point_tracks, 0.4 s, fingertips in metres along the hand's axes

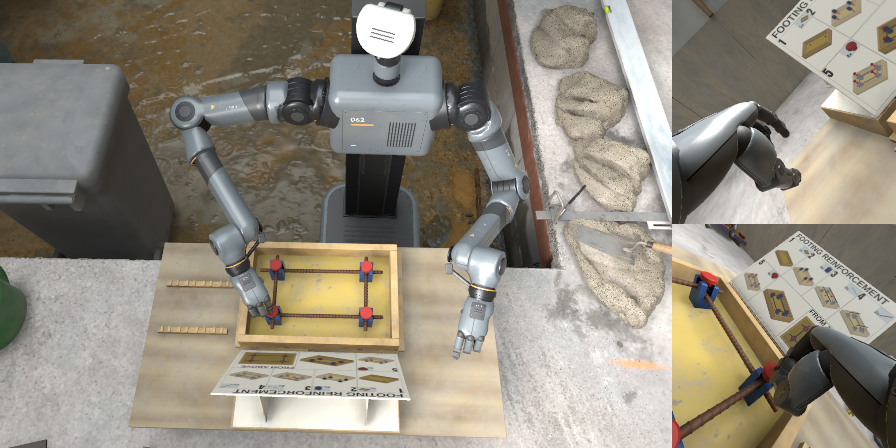R -191 227 1379, 14 63 77, 46 64 -61, 0, tips 30 41 81, 24 57 127, 6 44 75, -13 40 67. L 316 302 1267, -1 77 64, 31 -61 73, 33, tips 16 -12 123, 27 -80 125, 6 -44 75, -13 -40 67. Base. Camera 1609, -1 -45 -89
0: (253.2, 282.5, 1.287)
1: (263.3, 303.6, 1.385)
2: (266.0, 309.0, 1.373)
3 thumb: (0.030, 0.041, 0.081)
4 index: (0.024, 0.057, 0.127)
5 middle: (0.006, 0.044, 0.075)
6 ring: (-0.013, 0.040, 0.067)
10: (470.0, 312.6, 1.190)
11: (462.8, 335.7, 1.287)
12: (460.1, 352.4, 1.248)
13 thumb: (0.016, -0.012, 0.123)
14 index: (0.027, -0.080, 0.125)
15 middle: (0.006, -0.044, 0.075)
16 ring: (-0.013, -0.040, 0.067)
base: (0.000, 0.000, 0.000)

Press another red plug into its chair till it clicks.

0: (252.3, 280.2, 1.265)
1: (262.5, 302.0, 1.362)
2: (265.3, 307.6, 1.350)
3 thumb: (0.028, 0.041, 0.079)
4 index: (0.024, 0.054, 0.126)
5 middle: (0.006, 0.043, 0.075)
10: (470.3, 313.5, 1.190)
11: (463.0, 336.4, 1.287)
12: (460.3, 353.2, 1.248)
13 thumb: (0.017, -0.012, 0.123)
base: (0.000, 0.000, 0.002)
